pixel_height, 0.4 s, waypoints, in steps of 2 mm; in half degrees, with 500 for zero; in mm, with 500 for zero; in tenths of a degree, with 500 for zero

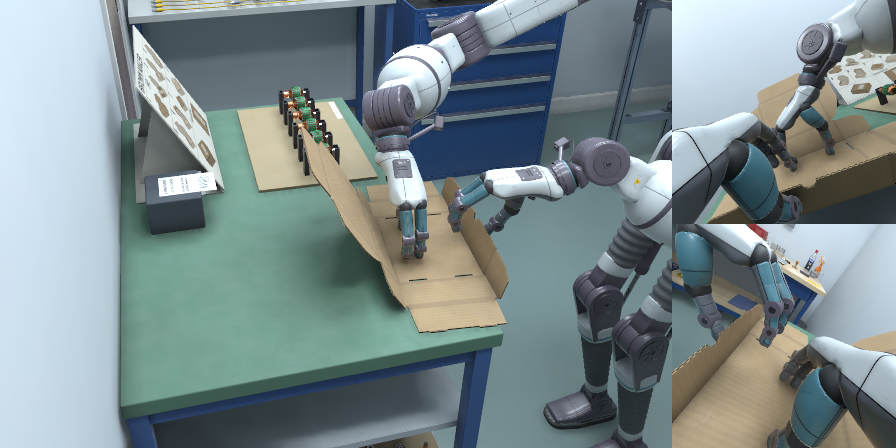R 139 754 1106, 4 100 0, 8 -1 -100, 74, tips 18 10 153, 34 104 155, 8 103 153. L 256 708 1078, -49 87 5, 85 46 25, 55, tips 23 -20 153, 34 -95 155, 9 -96 154. Base. Camera 1656, 0 55 84, 100 0 0

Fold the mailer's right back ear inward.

R408240445500500499499t503503500i500500500m500501501 L466241457493503466505t499503500i500498500m500498500 B500500500
